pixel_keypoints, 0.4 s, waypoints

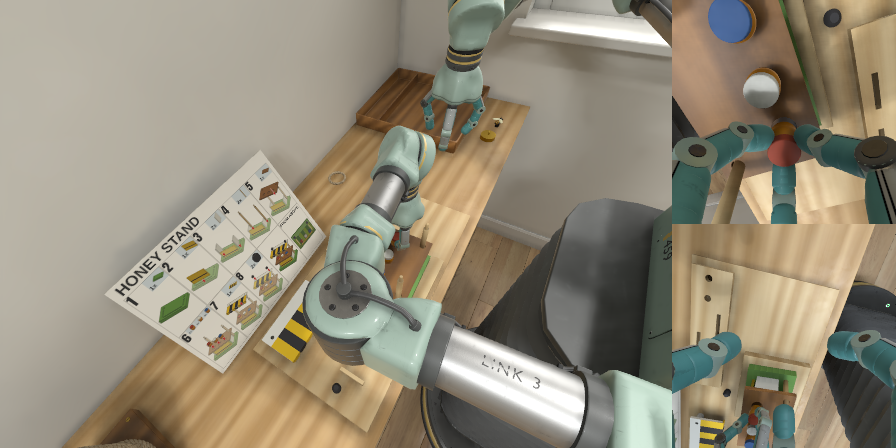R 242 -201 675, 10 59 80, 65 57 -50, 69, tips 0 -42 147, 37 22 146, -37 21 147. L 135 27 689, 10 59 80, -93 -23 28, 19, tips 0 17 146, 14 -8 146, -16 -9 146. Base. Camera 728, -10 -59 -80

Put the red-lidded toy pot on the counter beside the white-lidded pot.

R621283500591348502627376498t500500500i500500500m499500500 L563466506554516502564520508t500492496i490505495m511506494 B500500500
